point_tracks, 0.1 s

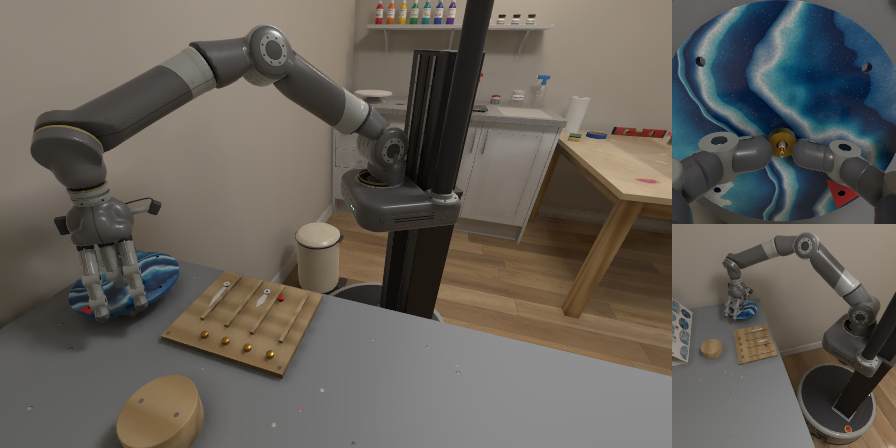R -442 107 649, -1 86 50, 47 45 -76, 14, tips 0 -21 158, 30 111 168, 0 16 160, -30 110 168. Base. Camera 486, 1 -86 -50
0: (103.2, 224.9, 0.588)
1: (124.3, 269.7, 0.661)
2: (123.6, 279.0, 0.636)
3: (0.000, -0.021, 0.158)
4: (0.030, 0.111, 0.168)
5: (0.000, 0.016, 0.160)
6: (-0.030, 0.110, 0.168)
base: (0.000, 0.000, 0.000)

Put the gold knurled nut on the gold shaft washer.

0: (103.2, 224.7, 0.589)
1: (126.4, 271.0, 0.658)
2: (121.2, 277.1, 0.641)
3: (0.000, -0.018, 0.156)
5: (0.000, 0.013, 0.159)
